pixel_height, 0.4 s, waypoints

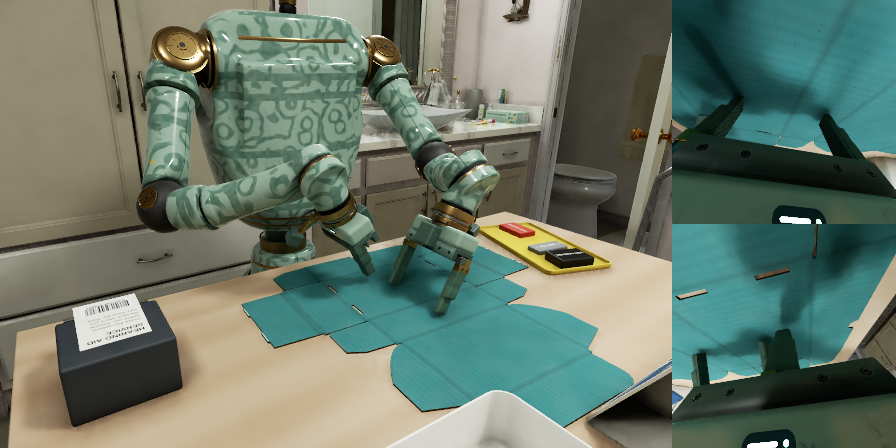R 56 339 740, 41 88 24, -51 0 86, 0. L 136 354 673, -41 88 -24, 51 0 -86, 107. Base. Camera 372, 0 33 94, 100 0 0

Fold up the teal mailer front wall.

R356241070500500500501 L416295009501500500501 B500500500
